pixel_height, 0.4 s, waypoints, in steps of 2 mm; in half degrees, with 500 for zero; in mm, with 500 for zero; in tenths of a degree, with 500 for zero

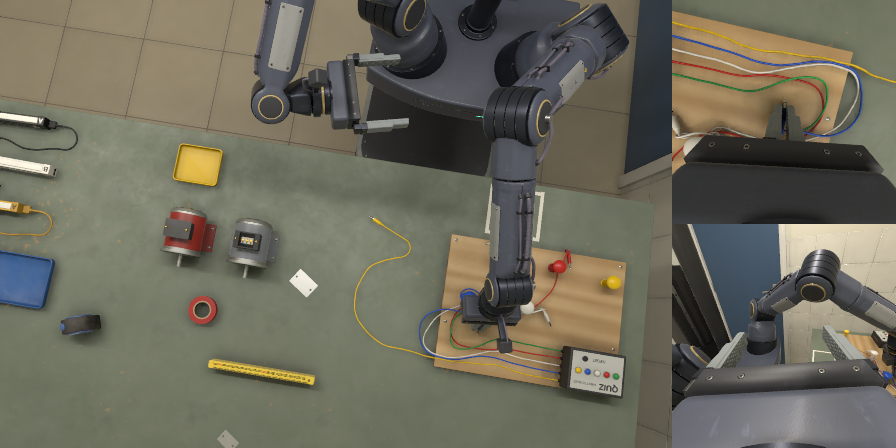R 101 905 371, 99 7 10, 10 -5 -99, 110. L 306 1207 -48, -2 94 -34, -100 0 6, 6. Base. Camera 2056, -1 99 15, 100 1 0

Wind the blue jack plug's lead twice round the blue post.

R397090576500500500500 L477322433500500500494 B500501500
